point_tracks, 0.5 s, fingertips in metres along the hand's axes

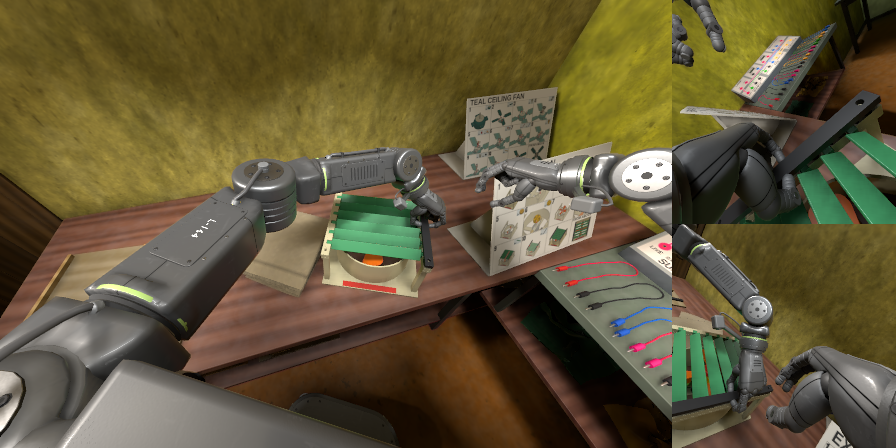R 312 -59 481, -27 47 84, -47 -83 31, 25, tips 13 20 104, 20 58 105, 6 58 105, -9 34 55, -18 33 50. L 233 7 621, 1 66 75, -99 -11 11, 8, tips 15 -24 90, 15 -52 92, 6 -38 54, -8 -35 49, -18 -35 43. Base. Head 14 49. Camera 1414, 0 -66 -75
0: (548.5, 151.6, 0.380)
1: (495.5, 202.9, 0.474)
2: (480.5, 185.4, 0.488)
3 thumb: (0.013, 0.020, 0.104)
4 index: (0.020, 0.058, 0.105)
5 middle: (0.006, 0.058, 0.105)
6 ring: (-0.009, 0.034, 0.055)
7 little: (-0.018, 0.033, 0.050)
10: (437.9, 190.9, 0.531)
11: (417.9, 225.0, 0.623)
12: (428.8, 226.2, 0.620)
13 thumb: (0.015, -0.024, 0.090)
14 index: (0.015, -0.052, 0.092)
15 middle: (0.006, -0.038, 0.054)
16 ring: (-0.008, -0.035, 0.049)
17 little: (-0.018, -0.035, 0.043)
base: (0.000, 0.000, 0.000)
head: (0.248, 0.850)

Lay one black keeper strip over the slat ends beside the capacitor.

0: (548.5, 151.6, 0.380)
1: (495.6, 203.0, 0.474)
2: (480.5, 185.4, 0.488)
4 index: (0.020, 0.059, 0.105)
7 little: (-0.018, 0.033, 0.049)
10: (437.5, 191.3, 0.532)
11: (416.8, 225.2, 0.624)
12: (429.3, 226.6, 0.621)
13 thumb: (0.015, -0.021, 0.091)
14 index: (0.015, -0.055, 0.092)
16 ring: (-0.008, -0.034, 0.049)
17 little: (-0.017, -0.035, 0.043)
head: (0.246, 0.849)
